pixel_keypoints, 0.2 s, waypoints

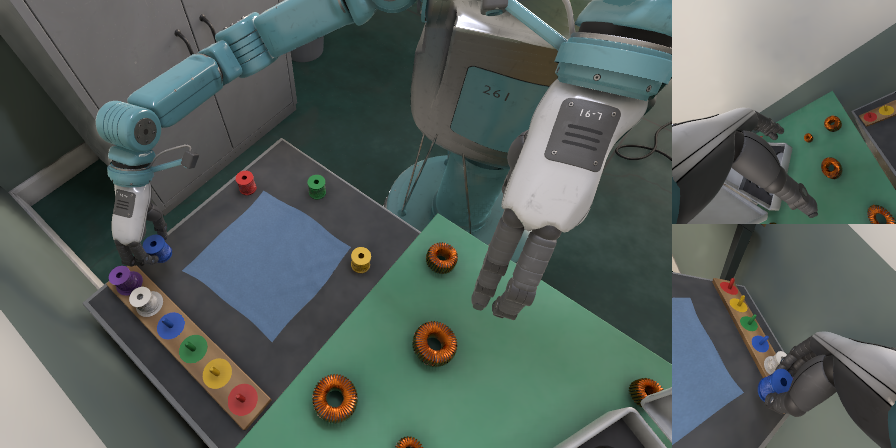R -324 42 745, 2 51 86, -28 83 -48, 30, tips 15 21 124, 21 67 126, 4 66 125. L 143 13 359, 2 51 86, 35 -81 47, 96, tips 15 12 123, 21 -106 124, 4 -106 125. Base. Camera 1358, -2 -51 -86

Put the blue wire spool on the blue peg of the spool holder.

R285522452321558455314585463t502519495i499487496m500495498 L727384500 B500500500
